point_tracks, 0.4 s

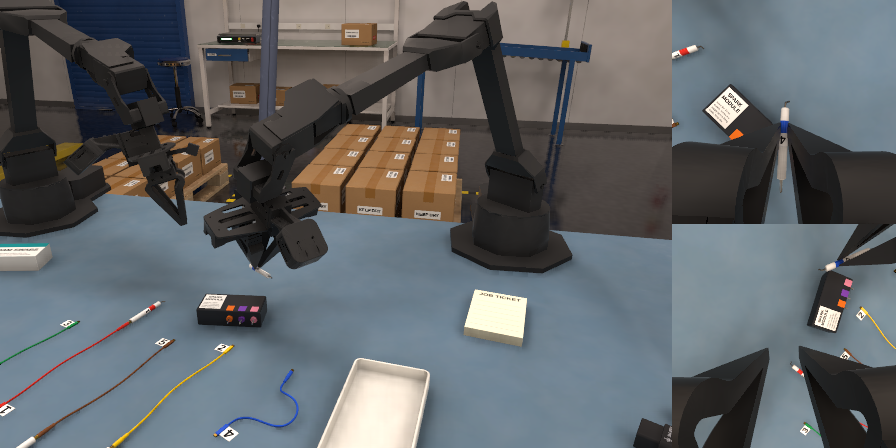R -231 -11 783, 26 92 29, 26 22 -94, 24. L -110 54 746, -18 72 67, 81 -28 51, 5. Camera 1224, 0 -92 -40
0: (148.0, 136.3, 0.748)
1: (178.1, 212.3, 0.803)
2: (177.7, 218.5, 0.762)
10: (264.1, 197.0, 0.666)
11: (264.6, 258.9, 0.753)
12: (248.6, 264.6, 0.740)

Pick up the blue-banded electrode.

0: (148.6, 153.6, 0.787)
1: (192.7, 220.9, 0.835)
2: (179.2, 230.7, 0.795)
10: (278.7, 198.9, 0.735)
11: (257.4, 257.1, 0.811)
12: (250.1, 263.6, 0.794)
